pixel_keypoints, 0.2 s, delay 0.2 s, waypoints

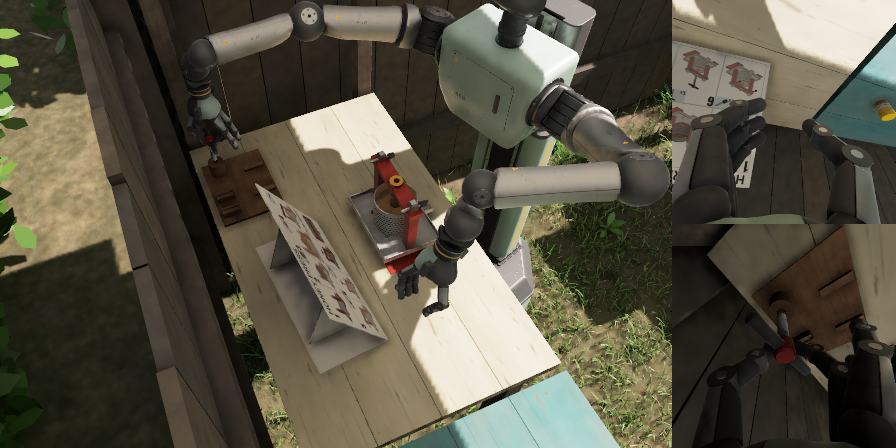R -368 -246 1692, 2 74 67, 99 6 -9, 16, tips 0 -17 144, 23 80 145, 0 17 146, -23 82 144. L 182 168 1284, -30 74 60, 59 64 -50, 43, tips 0 31 145, 23 -29 146, 0 -29 146, -23 -29 146. Base. Camera 1366, -4 -59 -81

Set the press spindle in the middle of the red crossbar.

R369297465372353467380354467t500531482i500500500m500456470r500500500 L604555499591629498572595501t500499500i500500500m500500500r500500500 B500501500
